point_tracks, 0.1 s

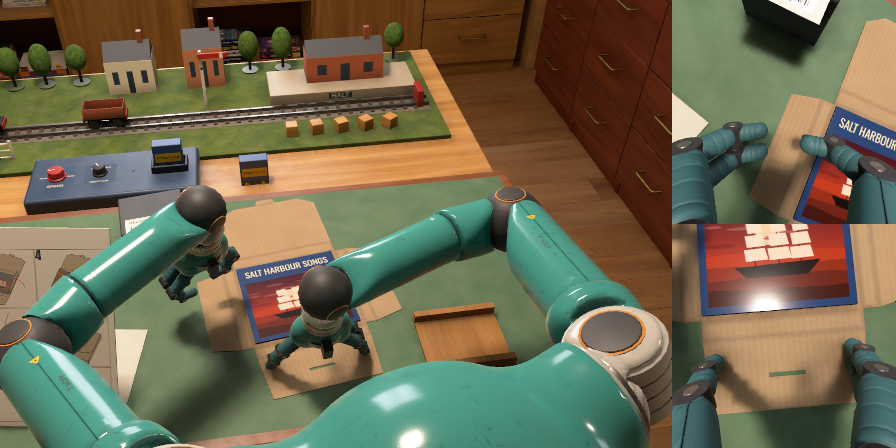R -29 208 1151, -6 50 87, 97 -18 18, 126, tips 0 -76 145, 12 74 147, -12 76 146. L -229 100 1216, -16 51 85, 80 -43 41, 31, tips 0 24 130, 12 -24 131, -12 -23 131. Base. Camera 920, 0 -76 -65
0: (320.3, 324.1, 1.047)
1: (272.3, 361.8, 1.138)
2: (360.4, 342.5, 1.164)
3: (0.000, -0.076, 0.145)
4: (0.012, 0.074, 0.147)
5: (-0.012, 0.076, 0.146)
10: (200.4, 248.1, 1.115)
11: (213.6, 275.0, 1.227)
12: (187.4, 288.9, 1.206)
13: (0.000, 0.024, 0.130)
14: (0.012, -0.024, 0.131)
15: (-0.012, -0.023, 0.131)
base: (0.000, 0.000, 0.000)

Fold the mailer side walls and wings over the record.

0: (320.0, 321.6, 1.047)
1: (272.2, 359.8, 1.138)
2: (360.4, 340.8, 1.163)
3: (0.000, -0.070, 0.146)
4: (0.012, 0.070, 0.147)
5: (-0.012, 0.069, 0.147)
10: (200.5, 248.0, 1.115)
11: (213.8, 274.9, 1.227)
12: (187.4, 289.0, 1.206)
13: (0.000, 0.025, 0.130)
15: (-0.012, -0.024, 0.131)
